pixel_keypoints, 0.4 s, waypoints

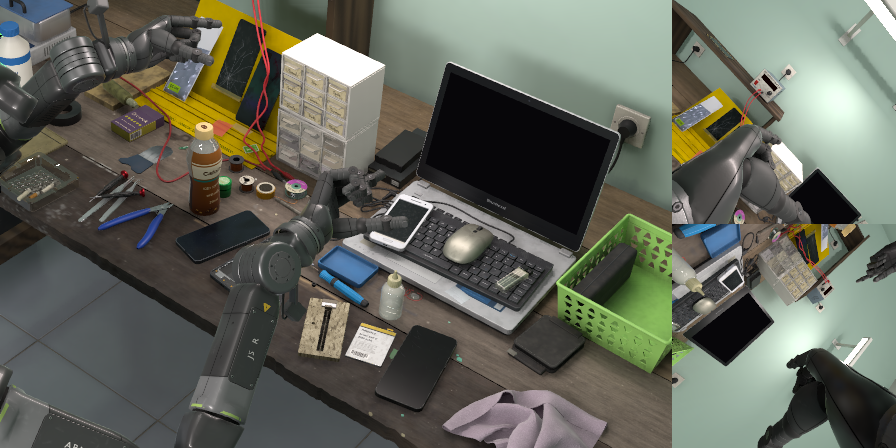R 74 -37 1581, 96 -24 11, -24 -58 78, 72, tips 15 -12 123, 16 106 124, 6 43 74, -10 40 66, -21 39 60. L -204 -298 1825, 99 13 7, -3 63 -78, 72, tips 15 12 123, 16 -105 124, 6 -43 74, -10 -40 66, -21 -39 60. Camera 1264, 7 -77 -63

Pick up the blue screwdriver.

R474455518540526561533452544t500500500i500500500m500500500r500500500l501500501 L302211500372247501377207499t500500500i500500500m500500500r500500500l501500501
